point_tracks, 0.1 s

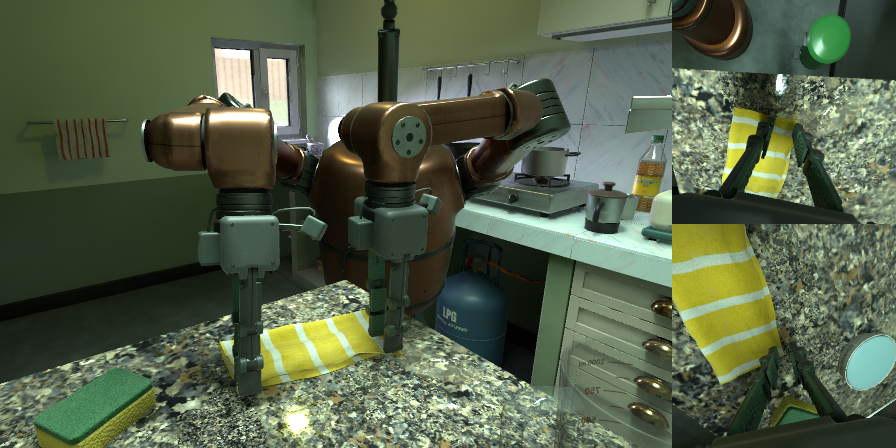R -104 172 479, 1 100 4, 38 4 -92, 19. L 69 146 571, 0 96 29, 38 26 -88, 33. Camera 1236, -1 -96 -28
0: (244.7, 267.7, 0.474)
1: (243.6, 363.4, 0.497)
2: (249.6, 375.9, 0.461)
10: (386.9, 246.8, 0.536)
11: (393.8, 337.2, 0.547)
12: (375.3, 318.7, 0.594)

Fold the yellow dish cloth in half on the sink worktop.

0: (244.8, 269.0, 0.474)
1: (243.7, 364.7, 0.497)
2: (249.8, 377.2, 0.461)
10: (387.4, 249.5, 0.535)
11: (394.1, 339.7, 0.547)
12: (375.5, 320.6, 0.594)
